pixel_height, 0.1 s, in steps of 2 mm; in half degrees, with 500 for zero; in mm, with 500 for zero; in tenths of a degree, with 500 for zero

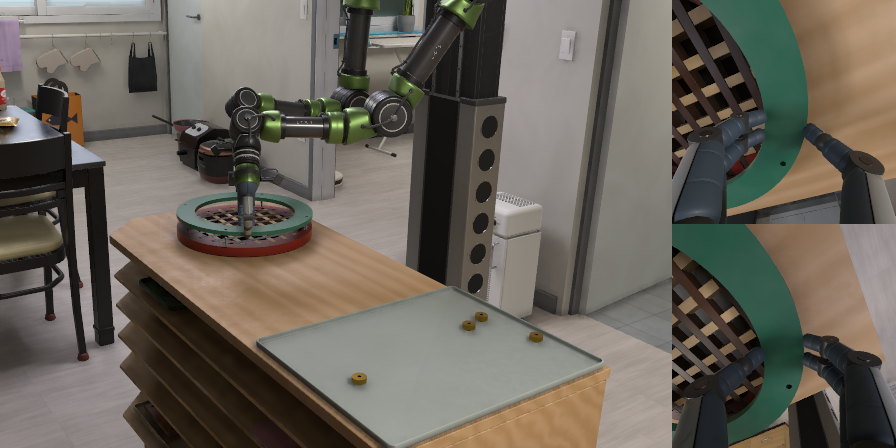R -230 621 2085, 0 100 1, -14 -1 99, 38, tips 0 -30 145, 12 27 146, -12 25 147. L -189 618 1793, 0 100 2, 15 2 -99, 39, tips 0 29 145, 12 -27 147, -12 -28 146. Base. Camera 1527, 1 32 95, 100 -3 0

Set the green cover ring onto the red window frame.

R242191453500500500486t500512497i500490497m500488497 L246226454500500500485t500486496i500513497m500510498 B500500500
